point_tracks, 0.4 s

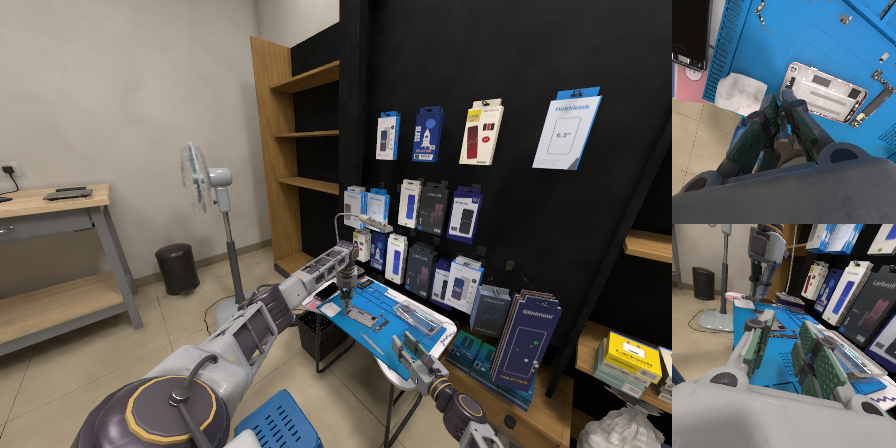R 217 389 729, -35 -28 89, 94 -12 33, 34. L 43 322 940, 0 94 34, 100 0 -2, 9. Camera 691, 0 -94 -33
0: (428.5, 375.0, 0.622)
1: (394.7, 345.0, 0.720)
2: (408.6, 340.0, 0.738)
10: (345.6, 275.0, 0.900)
11: (348.7, 299.7, 0.940)
12: (341.8, 299.7, 0.940)

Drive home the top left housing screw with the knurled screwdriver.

0: (428.4, 375.0, 0.622)
1: (394.6, 344.9, 0.720)
2: (408.5, 340.0, 0.738)
10: (345.8, 275.7, 0.901)
11: (347.5, 299.6, 0.945)
12: (343.1, 301.0, 0.937)
